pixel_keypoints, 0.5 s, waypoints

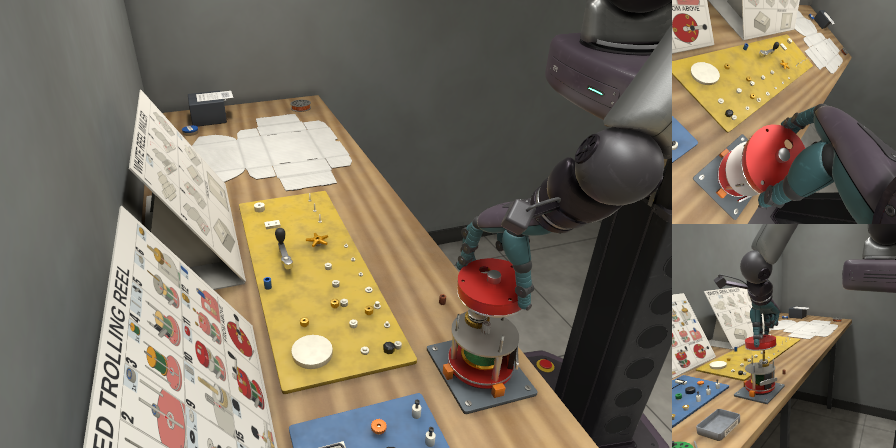R 211 72 703, 3 85 53, -52 -44 73, 89, tips 15 -6 125, 24 99 126, 6 98 125, -10 42 56, -22 41 51. Base. Camera 614, -3 -85 -53

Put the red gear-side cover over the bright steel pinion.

R668467506682613511630558496t501518502i500496501m500492500r500500500l500500500 B500500500
